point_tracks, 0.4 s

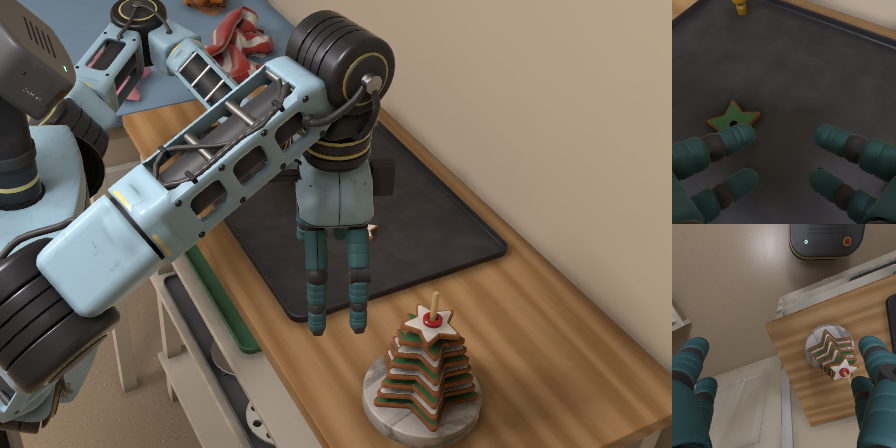R -6 45 830, -4 79 61, -12 -61 78, 112, tips 19 -66 131, 19 66 131, -19 66 131, -19 -66 131. L -47 -98 1509, 35 20 92, 84 37 -40, 37, tips 19 27 111, 19 -26 111, -19 -27 111, -19 26 111. Base. Camera 912, 4 -79 -61
0: (333.8, 165.9, 0.757)
1: (337.1, 318.7, 0.778)
2: (321.6, 228.0, 0.882)
3: (0.019, -0.066, 0.131)
4: (0.019, 0.066, 0.131)
5: (-0.019, 0.066, 0.131)
6: (-0.019, -0.066, 0.131)
10: (279.9, 147.3, 1.399)
11: (321.8, 172.3, 1.498)
12: (294.7, 161.1, 1.521)
13: (0.019, 0.027, 0.111)
14: (0.019, -0.026, 0.111)
15: (-0.019, -0.027, 0.111)
16: (-0.019, 0.026, 0.111)
base: (0.000, 0.000, 0.000)

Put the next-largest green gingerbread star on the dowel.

0: (333.8, 165.5, 0.757)
1: (337.0, 318.2, 0.779)
2: (321.5, 227.7, 0.882)
10: (273.2, 138.4, 1.468)
11: (309.7, 156.4, 1.575)
12: (281.3, 148.8, 1.591)
13: (0.019, 0.026, 0.111)
